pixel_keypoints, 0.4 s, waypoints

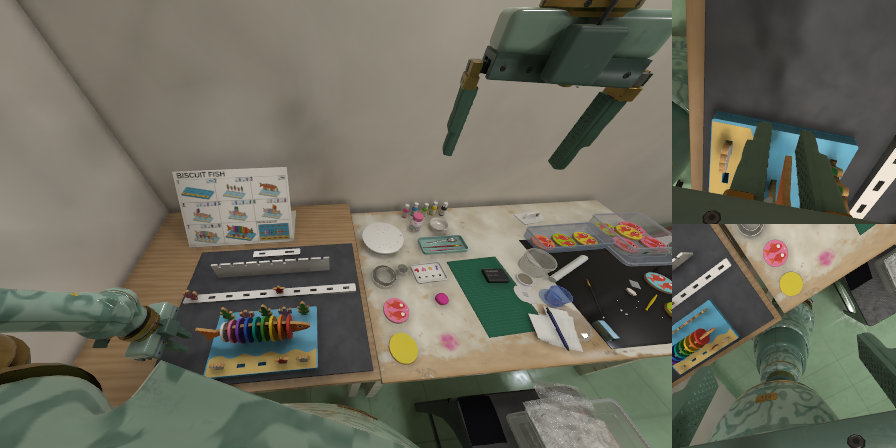R 200 -88 266, 0 70 71, 96 19 -18, 110. L -395 304 579, 18 66 73, -8 -73 68, 21. Base. Camera 722, 0 -70 -71

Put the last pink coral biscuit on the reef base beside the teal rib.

R745180502 L326563690350586658346605664 B500500500
